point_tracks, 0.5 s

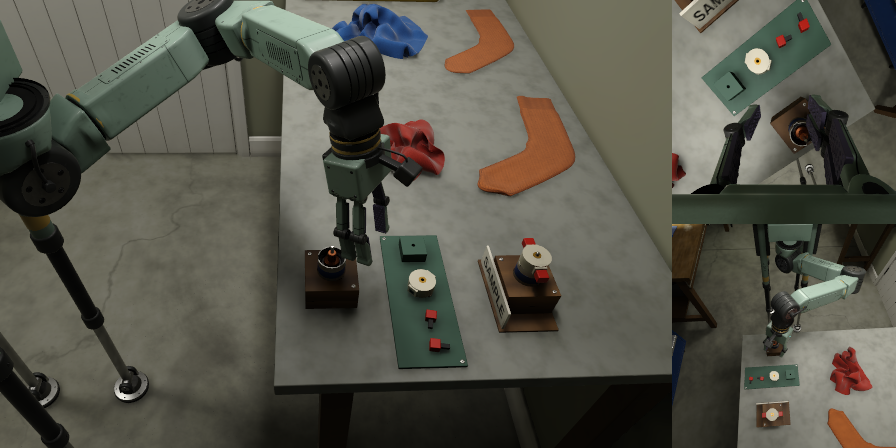R 47 17 760, 14 78 61, -54 58 -61, 60. Base. Camera 683, 4 -68 -73
0: (358.2, 164.3, 0.687)
1: (381.6, 219.2, 0.785)
2: (353.6, 252.2, 0.735)
base: (0.000, 0.000, 0.000)

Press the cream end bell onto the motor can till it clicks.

0: (385.9, 178.9, 0.748)
1: (425.8, 236.9, 0.815)
2: (391.6, 265.3, 0.772)
